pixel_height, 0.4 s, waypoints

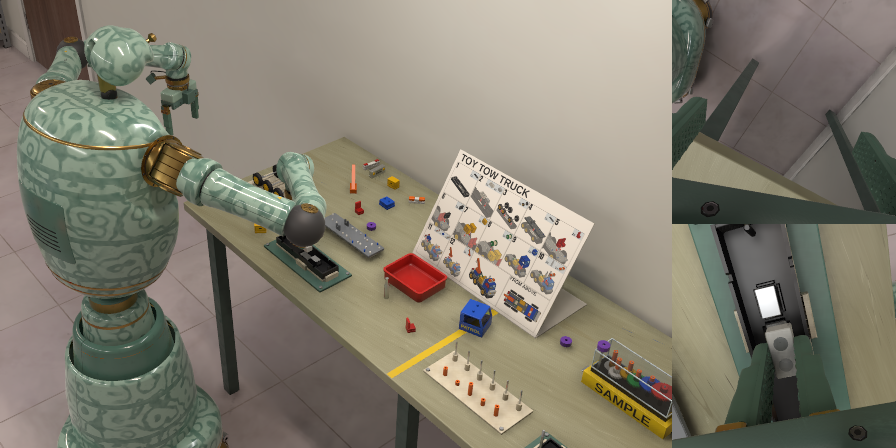R -84 1342 1790, 9 99 -12, -79 0 -62, 17. L -459 1258 2267, 0 100 0, 50 0 87, 110. Base. Camera 1410, 0 58 81, 100 0 0

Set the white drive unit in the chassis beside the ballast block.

R304240065501499500483 B500500500
